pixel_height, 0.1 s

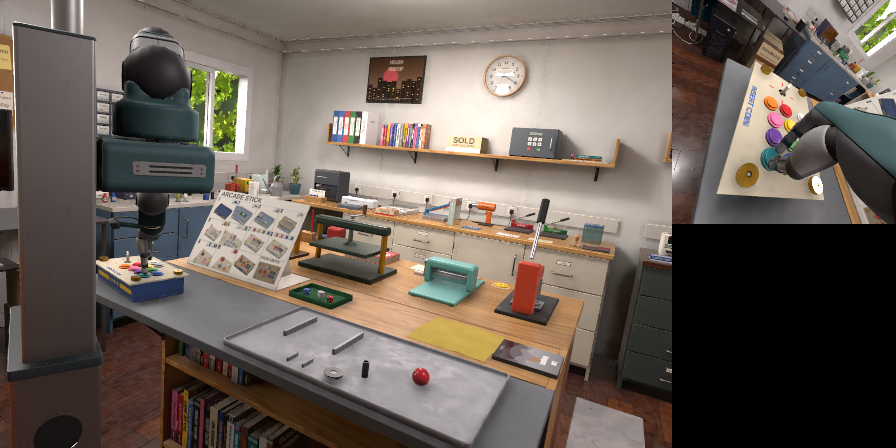R -498 368 1188, 0 100 0, -38 0 92, 1, tips 15 35 125, 16 58 126, 6 44 74. Base. Camera 452, 1 16 99, 100 -9 0

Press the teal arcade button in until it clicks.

R144270075500500500501t500500500i500501500m500500500 B500500500
